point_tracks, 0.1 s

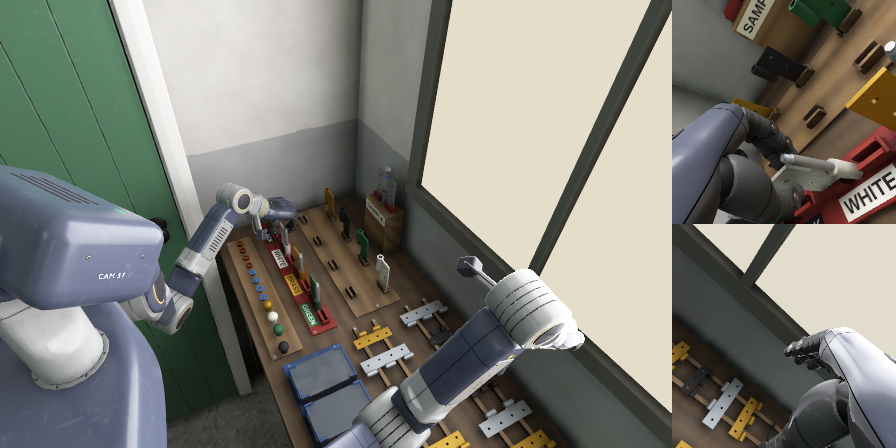R 301 201 649, 0 75 66, 83 -36 42, 96, tips 15 -12 123, 21 106 124, 4 106 125, -13 107 122, -28 104 102. L -156 16 1196, -7 51 86, -90 33 -28, 20, tips 15 -29 124, 24 -64 126, 7 -64 125, -10 -40 66, -21 -39 60. Base. Camera 1749, 0 -75 -66
0: (548.9, 301.8, 0.570)
1: (498.9, 367.2, 0.625)
2: (545.2, 331.5, 0.673)
3: (0.015, -0.012, 0.123)
4: (0.021, 0.106, 0.124)
5: (0.004, 0.106, 0.125)
6: (-0.013, 0.107, 0.122)
7: (-0.028, 0.104, 0.102)
10: (280.6, 206.3, 1.093)
11: (275.9, 230.7, 1.191)
12: (288.6, 226.1, 1.202)
13: (0.015, -0.029, 0.124)
14: (0.024, -0.064, 0.126)
15: (0.007, -0.064, 0.125)
16: (-0.010, -0.040, 0.066)
17: (-0.021, -0.039, 0.060)
base: (0.000, 0.000, 0.000)

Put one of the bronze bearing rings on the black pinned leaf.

0: (548.9, 301.8, 0.570)
1: (498.8, 367.2, 0.625)
2: (545.2, 331.4, 0.673)
10: (280.1, 199.9, 1.079)
11: (275.3, 225.1, 1.177)
12: (288.2, 220.5, 1.188)
13: (0.015, -0.030, 0.124)
